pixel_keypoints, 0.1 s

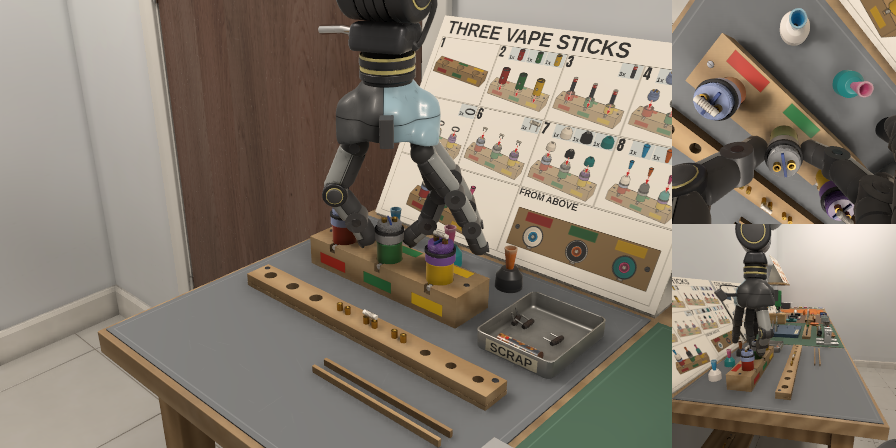R 62 5 878, 4 91 42, 100 0 -9, 28, tips 0 -27 175, 30 100 175, 0 25 178, -30 100 174. Camera 448, -3 -91 -42

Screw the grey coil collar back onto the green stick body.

R551359499537506497566505501t500502499i500500500m500497499r500500500
